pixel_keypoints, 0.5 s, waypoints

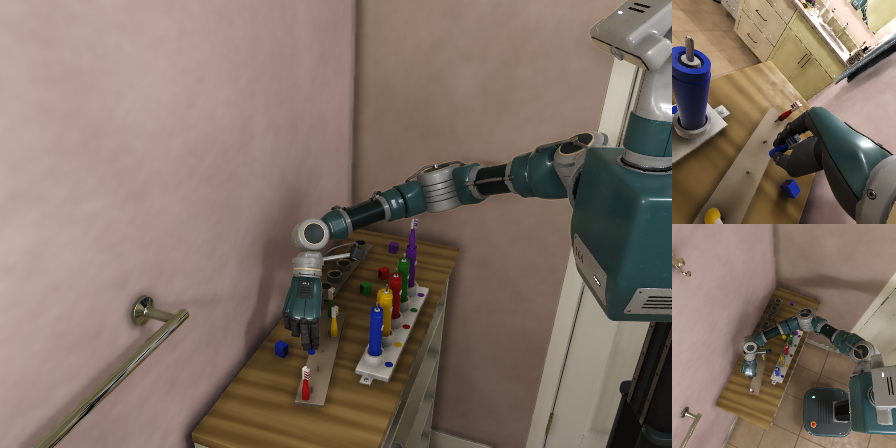R -51 246 1201, -1 89 46, -10 46 -88, 5, tips 15 35 124, 24 53 126, 7 56 126, -10 40 60, -21 39 54. Base. Camera 1703, 1 -89 -46

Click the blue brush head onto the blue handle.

R504538459504611459504619463t503518493i497489496m499489495r500501497l500501498 B500500500
